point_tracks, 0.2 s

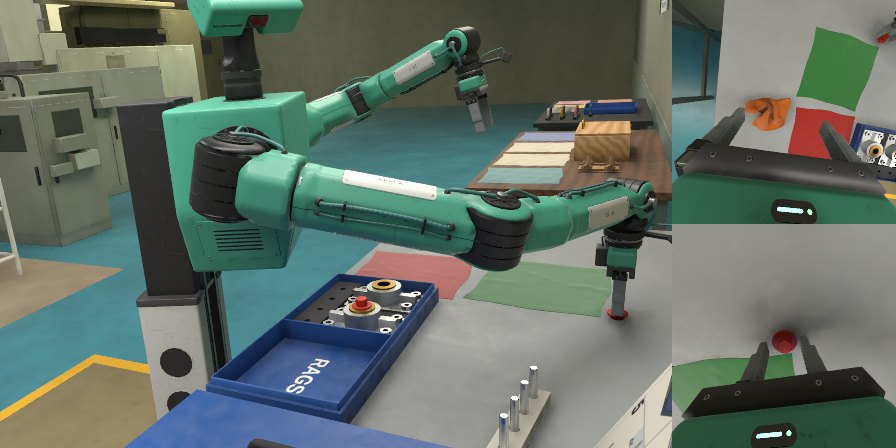R 540 152 1141, 5 96 28, -43 27 -86, 46. L 372 -248 1491, 30 94 16, -40 28 -87, 110. Base. Camera 526, -7 -96 -27
0: (622.0, 243.0, 1.107)
1: (617.4, 296.0, 1.169)
2: (616.5, 309.3, 1.113)
10: (470.6, 76.9, 1.472)
11: (478.5, 127.4, 1.434)
12: (488.1, 120.5, 1.548)
base: (0.000, 0.000, 0.000)

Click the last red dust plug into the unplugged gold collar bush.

0: (621.8, 245.1, 1.108)
1: (617.3, 298.0, 1.170)
2: (616.3, 311.4, 1.114)
